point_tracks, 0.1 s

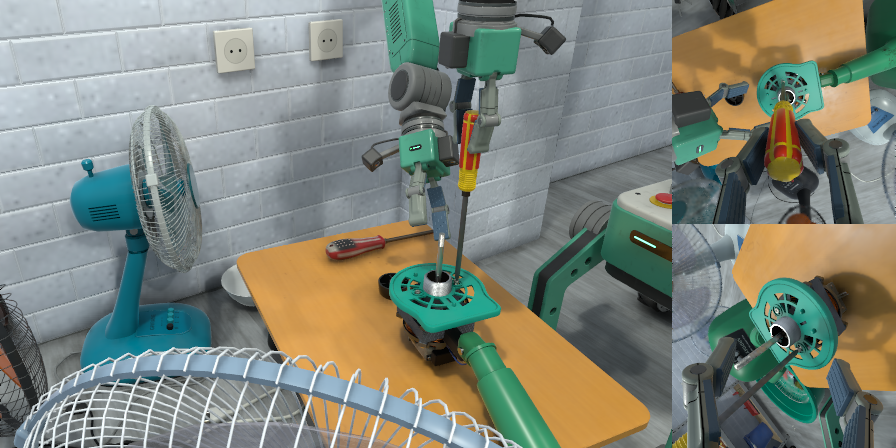R 134 5 804, 3 96 -29, 50 24 83, 80. L 165 -104 698, -1 89 45, 31 43 -85, 24. Base. Camera 788, 0 -89 -46
0: (423.3, 148.2, 0.839)
1: (416.2, 217.7, 0.762)
2: (441.8, 234.1, 0.846)
10: (482.2, 36.0, 0.644)
11: (479.3, 143.5, 0.679)
12: (461.1, 132.7, 0.716)
base: (0.000, 0.000, 0.000)

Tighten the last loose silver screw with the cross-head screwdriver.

0: (423.0, 148.4, 0.839)
1: (416.0, 217.7, 0.762)
2: (441.6, 234.2, 0.846)
10: (482.5, 35.7, 0.644)
11: (471.5, 140.1, 0.689)
12: (468.2, 134.9, 0.707)
